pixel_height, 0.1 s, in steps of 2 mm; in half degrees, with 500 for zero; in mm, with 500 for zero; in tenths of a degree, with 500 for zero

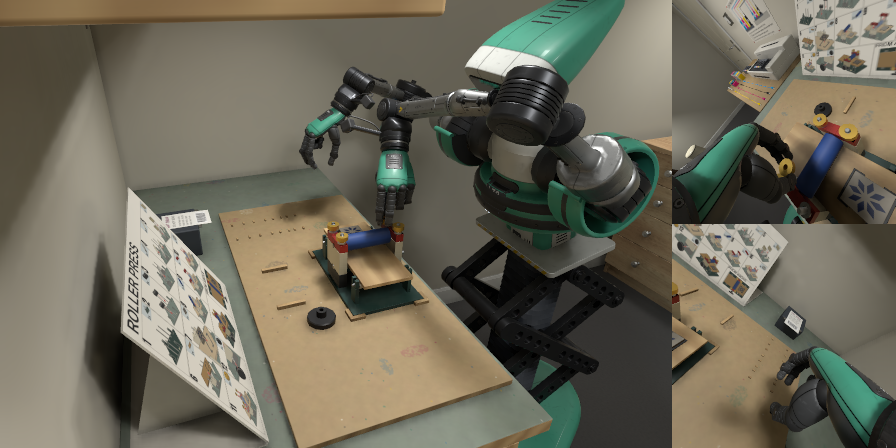R -32 430 1139, 0 100 0, -94 0 -35, 32, tips 15 24 124, 24 71 125, 6 71 125, -10 41 66, -21 39 59. L 106 449 868, 0 100 0, 7 0 100, 18, tips 15 -30 124, 24 -62 125, 7 -64 125, -10 -42 56, -22 -42 51. Base. Camera 1415, 0 47 88, 100 -1 0

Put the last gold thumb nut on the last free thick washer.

R321161493500500500500t500500500i500500500m499501500l500500500 L387202488501491500486t501489497i499504499m500504499r500501501l500500500 B500500500
